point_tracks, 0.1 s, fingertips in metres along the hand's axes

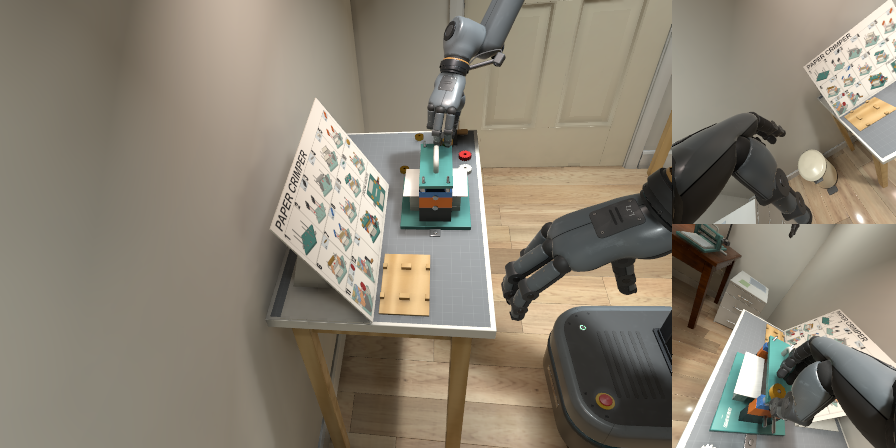R 259 -203 1109, 7 80 60, -49 55 -68, 30, tips 17 23 123, 26 70 125, 6 70 124, -13 40 67. L 258 68 530, 14 71 69, 99 -4 -16, 96, tips 17 13 122, 29 -106 123, 6 -107 125, -18 -107 121. Base. Camera 1609, -14 -71 -69
0: (451.0, 84.7, 1.037)
1: (450.5, 130.6, 1.125)
2: (443.3, 139.8, 1.092)
3 thumb: (0.017, 0.023, 0.123)
4 index: (0.026, 0.070, 0.125)
5 middle: (0.006, 0.070, 0.124)
6 ring: (-0.013, 0.040, 0.067)
10: (593.7, 204.6, 0.447)
11: (625.0, 283.4, 0.521)
12: (513.2, 285.1, 0.540)
13 thumb: (0.017, 0.013, 0.122)
14 index: (0.029, -0.106, 0.123)
15 middle: (0.006, -0.107, 0.125)
16 ring: (-0.018, -0.107, 0.121)
base: (0.000, 0.000, 0.000)

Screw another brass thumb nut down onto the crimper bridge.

0: (450.7, 84.7, 1.038)
1: (450.0, 130.5, 1.127)
2: (444.4, 139.9, 1.092)
4 index: (0.025, 0.070, 0.125)
5 middle: (0.006, 0.069, 0.125)
6 ring: (-0.013, 0.041, 0.066)
10: (593.8, 204.6, 0.447)
11: (625.0, 283.4, 0.521)
12: (513.3, 285.1, 0.540)
